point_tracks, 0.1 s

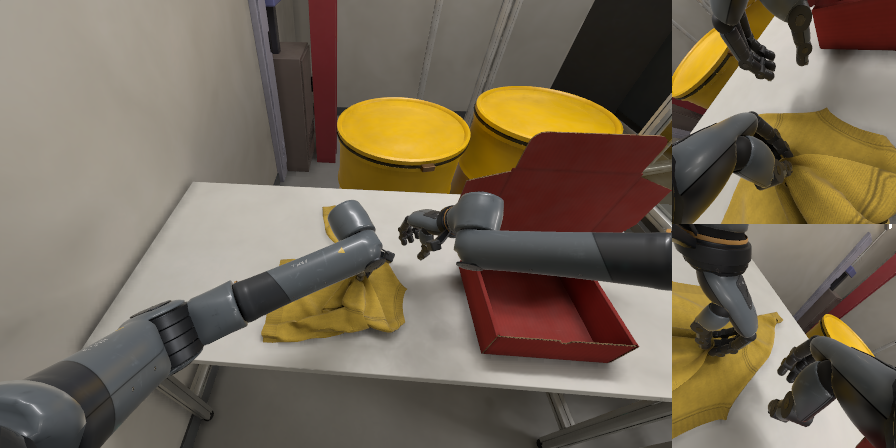R 192 56 728, 0 69 72, -46 -64 61, 36, tips 17 20 124, 26 74 125, 6 73 125, -15 73 121. L 65 128 740, -14 85 51, -48 39 -79, 0, tips 16 -42 122, 24 -57 124, 6 -56 123, -13 -53 121. Base. Head 7 46. Camera 669, 0 -70 -72
0: (424.0, 210.5, 0.641)
1: (420.6, 254.0, 0.711)
2: (406.3, 238.1, 0.745)
3: (0.017, 0.020, 0.124)
4: (0.026, 0.074, 0.125)
5: (0.006, 0.073, 0.125)
6: (-0.015, 0.073, 0.121)
10: (370.6, 234.4, 0.680)
11: (359.3, 276.5, 0.733)
12: (362.6, 272.3, 0.748)
13: (0.016, -0.042, 0.122)
14: (0.024, -0.057, 0.124)
15: (0.006, -0.056, 0.123)
16: (-0.013, -0.053, 0.121)
base: (0.000, 0.000, 0.000)
head: (0.119, 0.800)

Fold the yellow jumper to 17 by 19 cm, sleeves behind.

0: (425.1, 211.1, 0.641)
1: (421.9, 254.6, 0.710)
2: (407.6, 238.6, 0.745)
4: (0.026, 0.073, 0.125)
6: (-0.015, 0.074, 0.121)
10: (371.4, 234.4, 0.689)
11: (359.8, 276.3, 0.740)
12: (363.0, 272.3, 0.756)
13: (0.018, -0.051, 0.118)
14: (0.023, -0.049, 0.121)
15: (0.006, -0.054, 0.122)
